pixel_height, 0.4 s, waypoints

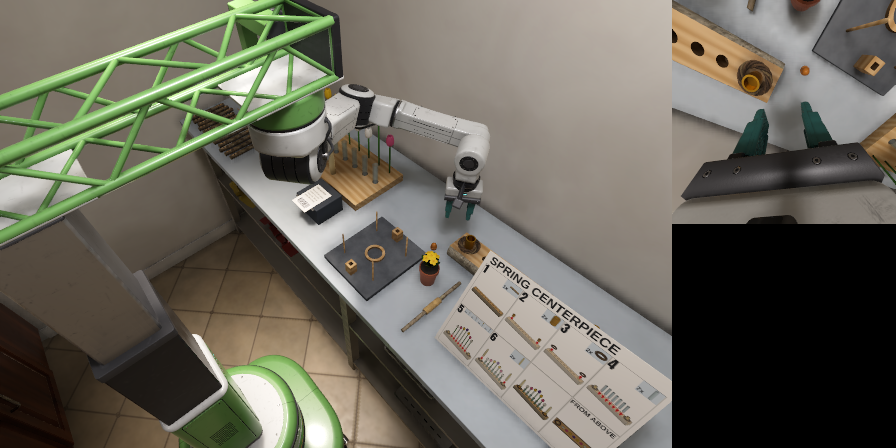R 290 905 789, 1 100 2, -97 0 24, 47. Base. Camera 1057, -6 76 65, 100 8 0

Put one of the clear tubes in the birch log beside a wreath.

R417178173504539498486 B500500500
